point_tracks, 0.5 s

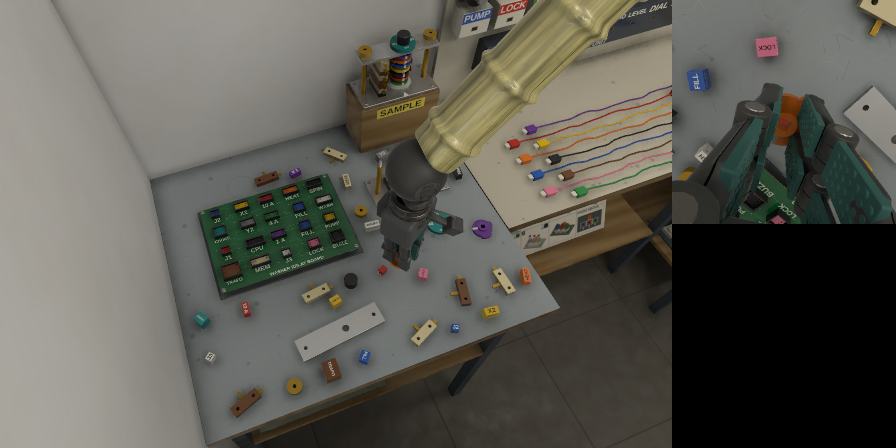R 115 50 871, 2 54 84, -60 68 -42, 15. Base. Camera 1679, -2 -54 -84
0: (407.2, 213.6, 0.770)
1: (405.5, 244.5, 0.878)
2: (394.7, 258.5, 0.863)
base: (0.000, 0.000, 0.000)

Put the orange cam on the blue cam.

0: (415.1, 165.8, 0.777)
1: (405.1, 202.4, 0.886)
2: (409.5, 215.7, 0.870)
